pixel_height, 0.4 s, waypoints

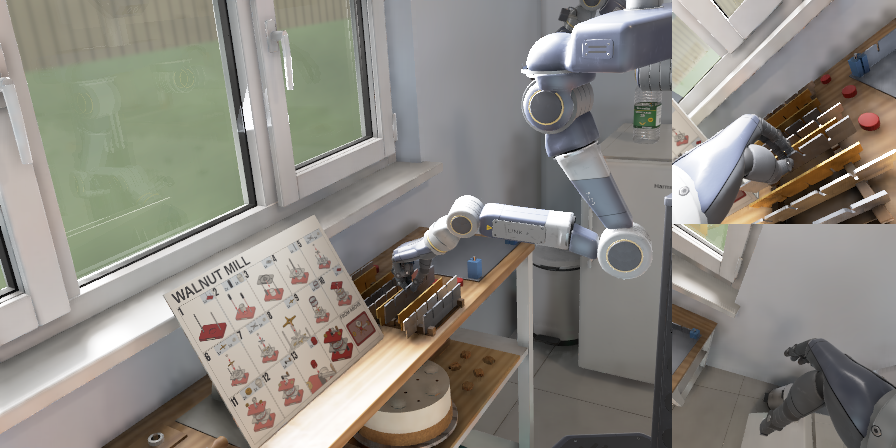R 580 284 1880, 0 100 0, -65 0 76, 96, tips 15 -12 123, 21 106 124, 4 106 125, -13 107 122, -28 104 102. L 102 635 1358, -14 98 10, 81 18 -56, 0, tips 15 -40 124, 24 -53 125, 6 -53 126, -10 -42 56, -22 -42 51. Base. Camera 706, -3 33 94, 99 10 0

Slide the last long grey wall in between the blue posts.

R552075422500500500500 L408263121499500500500t501491497i499505498m500504498r500500500l501501501 B500500500
